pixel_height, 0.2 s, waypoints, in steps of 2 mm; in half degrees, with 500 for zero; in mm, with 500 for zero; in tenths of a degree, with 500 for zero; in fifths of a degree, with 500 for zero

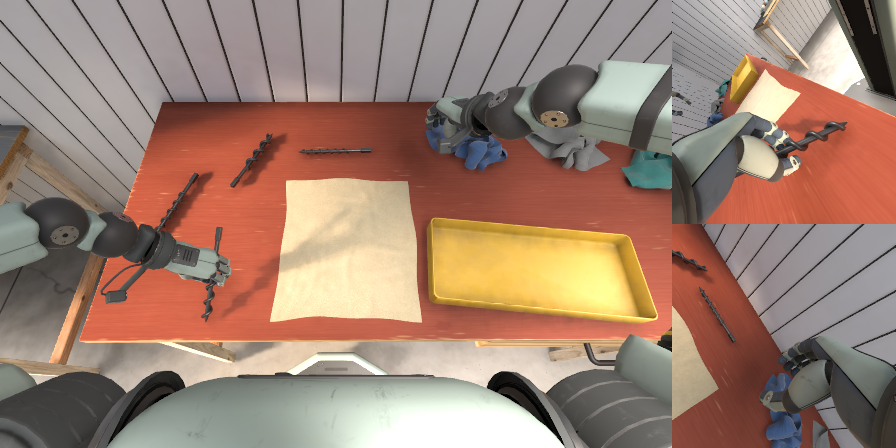R 201 483 454, -4 99 13, -26 -14 96, 42, tips 13 12 104, 18 67 105, 3 67 105, -10 67 102. L -246 620 201, 1 100 1, -100 1 4, 12, tips 12 -28 103, 18 -53 104, 3 -52 104, -11 -52 102. Base. Head 0 62. Camera 1514, 0 88 47, 100 0 0

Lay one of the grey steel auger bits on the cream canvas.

R436134515t500500500i500500500m500501500r500500500 L210278449500500500489t500497500i500504499m500500500r500500500 B500500500 E501499
